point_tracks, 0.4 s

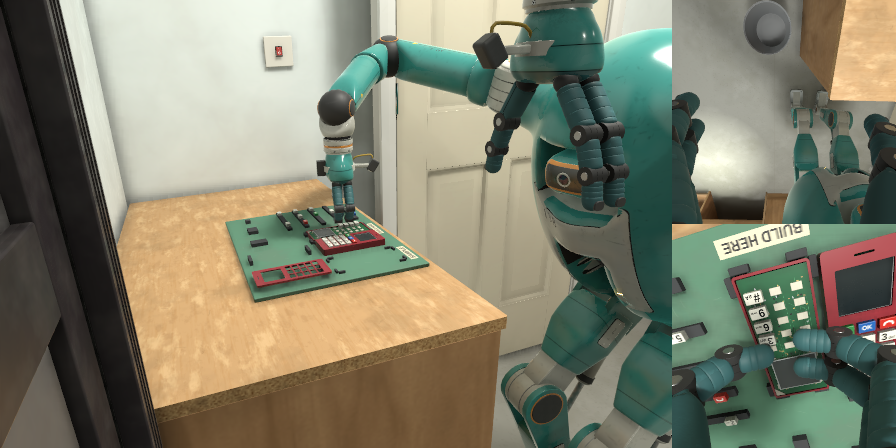R 12 -8 963, 5 94 33, 15 32 -93, 13, tips 0 -16 130, 12 14 131, -12 14 130. L 203 -50 444, 5 94 34, -31 -31 90, 126, tips 0 75 145, 12 -74 147, -12 -74 147. Base. Camera 354, -5 -94 -33
0: (337.9, 164.2, 0.923)
1: (339.2, 216.7, 0.978)
2: (341.6, 221.6, 0.947)
3: (0.000, -0.016, 0.130)
4: (0.012, 0.014, 0.131)
5: (-0.012, 0.014, 0.130)
10: (553.8, 42.1, 0.403)
11: (493.8, 159.4, 0.509)
12: (602.2, 190.1, 0.378)
13: (0.000, 0.075, 0.145)
14: (0.012, -0.074, 0.147)
15: (-0.012, -0.074, 0.147)
base: (0.000, 0.000, 0.000)

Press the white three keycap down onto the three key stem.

0: (338.0, 170.5, 0.927)
1: (339.3, 222.5, 0.982)
2: (341.7, 227.5, 0.951)
3: (0.000, -0.017, 0.130)
4: (0.012, 0.015, 0.131)
5: (-0.012, 0.014, 0.131)
10: (553.9, 42.2, 0.403)
11: (493.8, 159.5, 0.509)
12: (602.4, 190.3, 0.377)
